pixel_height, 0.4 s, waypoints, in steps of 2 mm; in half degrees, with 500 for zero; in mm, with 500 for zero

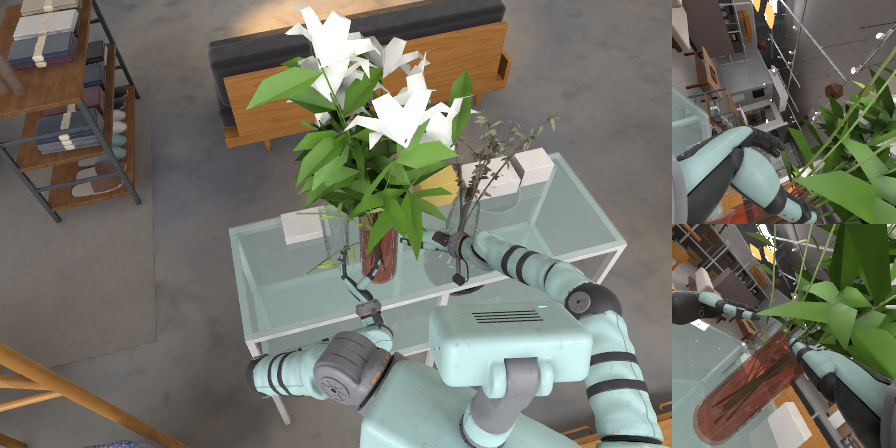R 139 1070 735, -38 88 28, -71 -48 52, 26, tips 47 87 62, 23 122 79, 4 130 84. L -2 1038 696, 34 -56 75, 91 1 -41, 74, tips 13 4 104, 18 -83 105, 3 -83 105. Camera 2037, -5 79 61, 100 6 0

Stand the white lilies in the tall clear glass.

R416247483500500500497t500500500i500496504m500497504 L365235513497497498499t500500500i500501500m500500500
